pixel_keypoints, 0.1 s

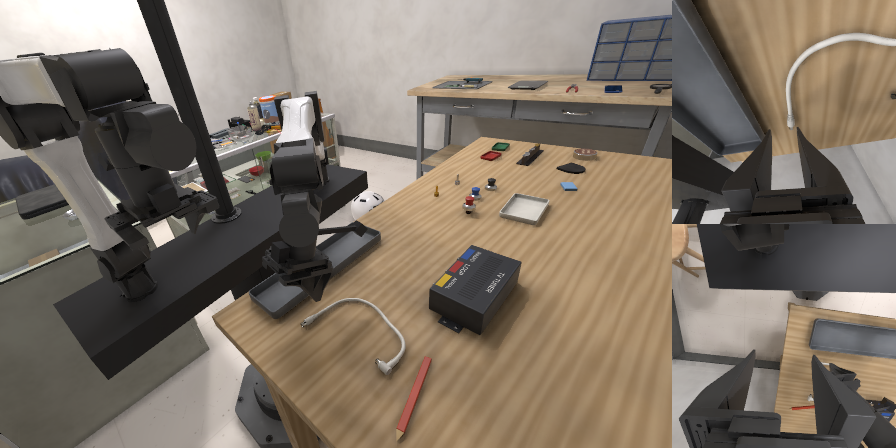R -274 25 525, 12 83 54, 67 -47 57, 75. L -45 132 626, -14 94 32, 61 34 -71, 34. Camera 1289, -13 -84 -52

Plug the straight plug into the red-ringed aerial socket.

L484516498484611496469591497
